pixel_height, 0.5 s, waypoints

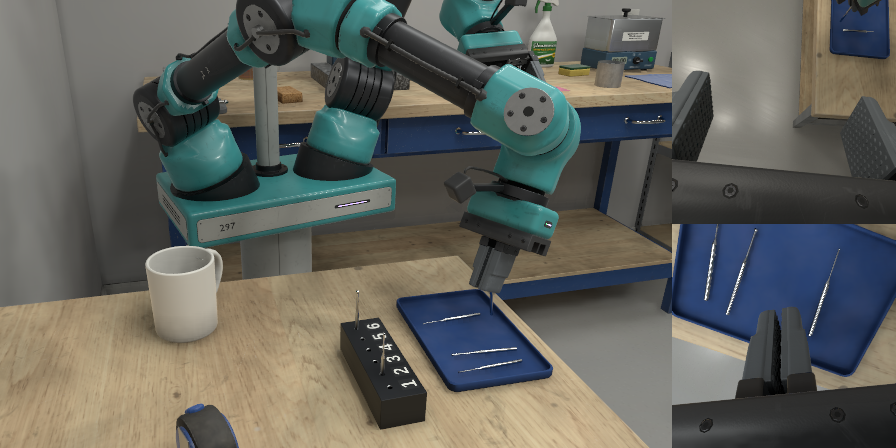R 186 354 661, -32 90 -29, -67 0 74, 3. L 259 180 937, 19 60 -78, -98 7 -19, 94. Camera 423, 0 39 92, 100 0 0

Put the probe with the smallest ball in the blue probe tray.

R477293056500500500501
